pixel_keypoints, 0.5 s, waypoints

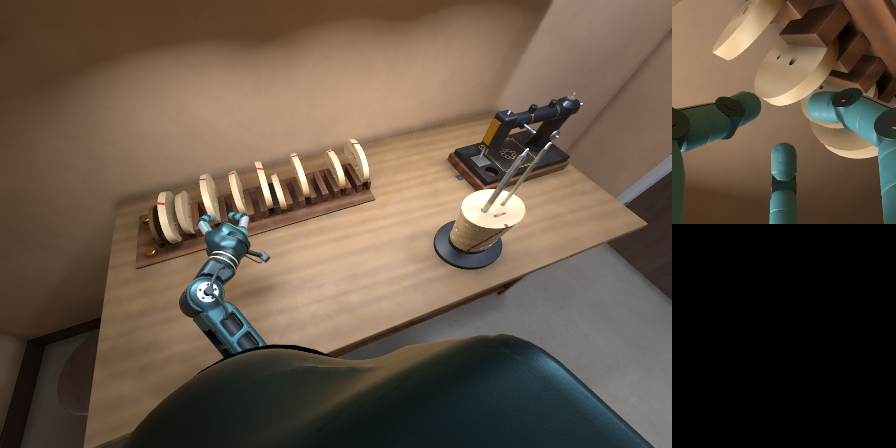R -292 -3 697, -43 -44 79, -82 55 -14, 36, tips 0 -26 153, 23 13 152, -23 13 153. Base. Head -36 54. Camera 695, 0 -59 -81

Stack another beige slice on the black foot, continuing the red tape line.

R327535483343492492334525516t500499500i500500500m500500500 B500500500
